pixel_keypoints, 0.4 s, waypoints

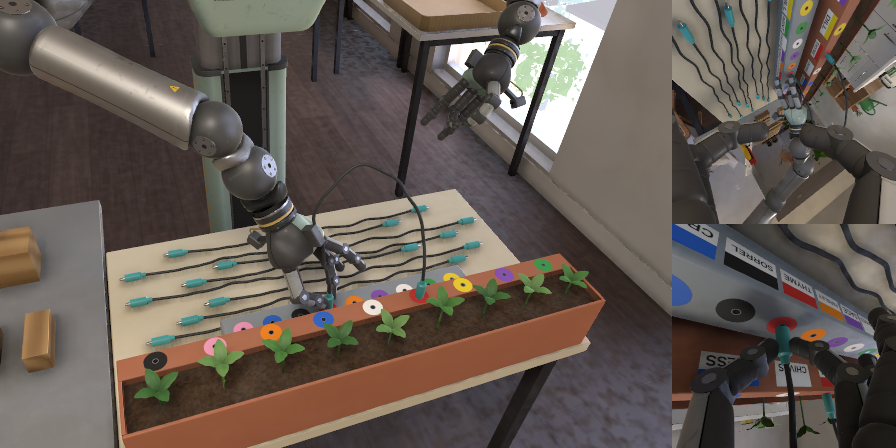R -16 113 838, 45 79 41, 48 -60 64, 6, tips 0 -13 144, 23 78 145, 0 11 146, -23 78 145. L 225 -176 959, -50 85 -15, 37 5 -93, 24, tips 0 22 129, 23 -99 132, 0 -20 131, -23 -103 129. Base. Camera 711, 7 -76 -64

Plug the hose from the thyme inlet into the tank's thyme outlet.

R452527511486621513492608508t500527485i500500500m500458471r500501500 L652273501631351497615357502t500500499i500497497m500499500r500499500 B500500500
